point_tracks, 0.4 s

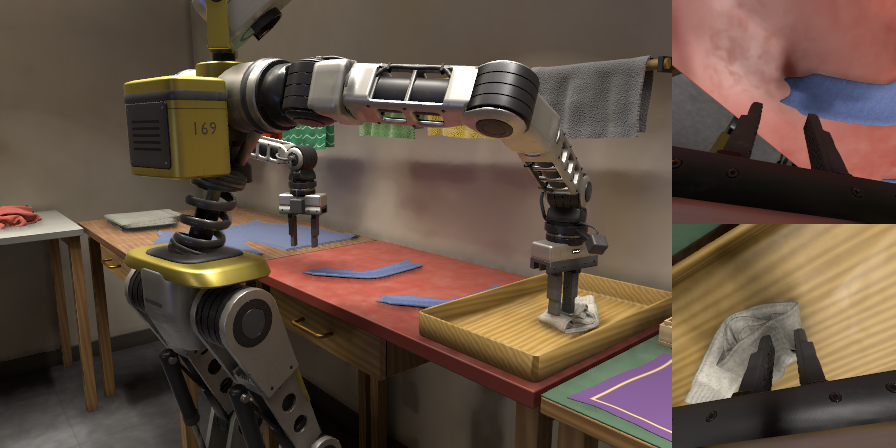R 401 147 960, 2 98 18, -91 9 -39, 22. L -80 44 1353, 2 98 18, 94 4 -34, 45. Base. Camera 1130, -2 -98 -18
0: (564.2, 239.9, 0.938)
1: (569.2, 304.1, 0.968)
2: (551.4, 307.7, 0.951)
10: (301.8, 193.2, 1.331)
11: (315.3, 241.4, 1.342)
12: (291.5, 240.0, 1.364)
base: (0.000, 0.000, 0.000)

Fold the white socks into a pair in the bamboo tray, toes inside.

0: (559.9, 238.3, 0.930)
1: (564.9, 303.0, 0.960)
2: (547.1, 306.7, 0.943)
10: (301.8, 193.1, 1.331)
11: (315.4, 241.3, 1.342)
12: (291.5, 239.9, 1.364)
